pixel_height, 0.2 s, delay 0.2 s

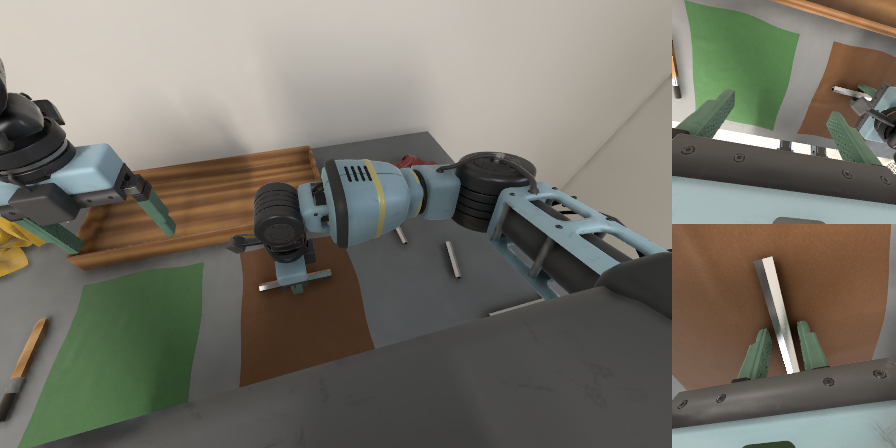R -83 487 238, 0 100 -1, -24 0 97, 32. L -295 280 204, 0 100 0, 97 0 25, 110. Base. Head -14 52. Camera 500, 0 78 62, 100 0 0

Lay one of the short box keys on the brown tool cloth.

R293269055500499501500 B500500500
